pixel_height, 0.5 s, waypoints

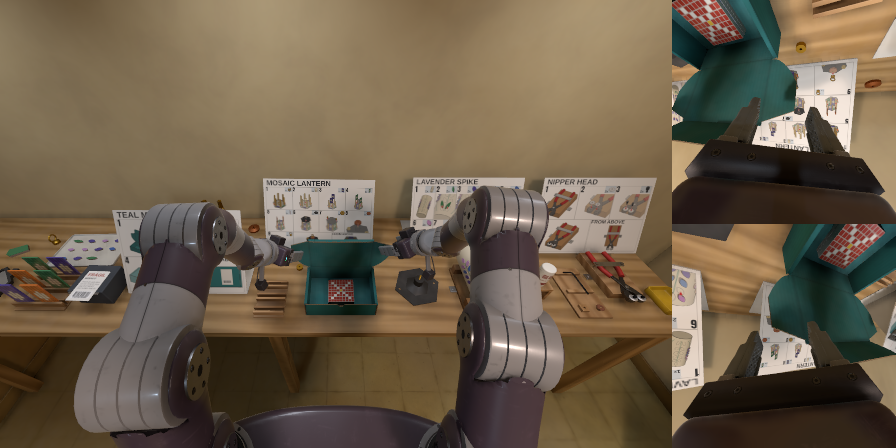R 175 648 571, -41 71 57, -82 -1 -58, 64. L -145 654 553, 29 72 63, -90 -2 43, 64. Base. Camera 861, 0 70 72, 100 0 0

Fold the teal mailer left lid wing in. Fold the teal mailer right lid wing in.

R391245213500500500500 L290245214501517495500 B500500500
